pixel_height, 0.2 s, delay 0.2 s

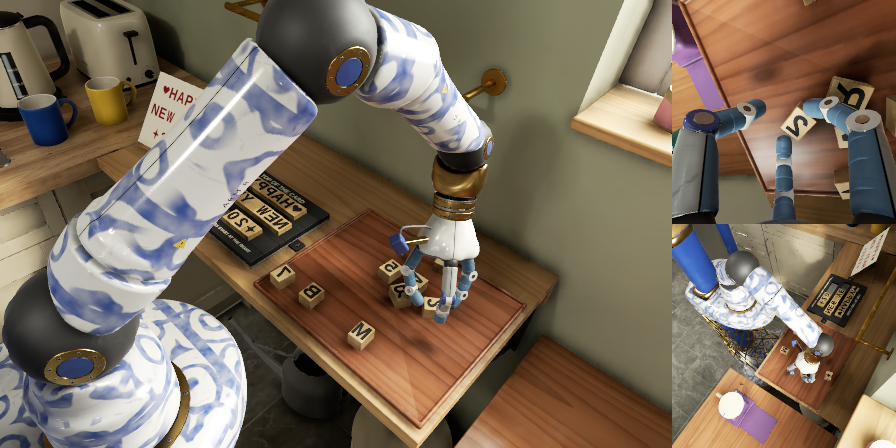R 182 563 474, -3 94 -33, 6 33 94, 43, tips 0 -29 147, 26 15 146, -25 15 146. Base. Camera 605, 3 65 76, 100 -4 0

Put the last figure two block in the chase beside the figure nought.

R436302042500500500477t500512498i488493497m512493497 B500500500
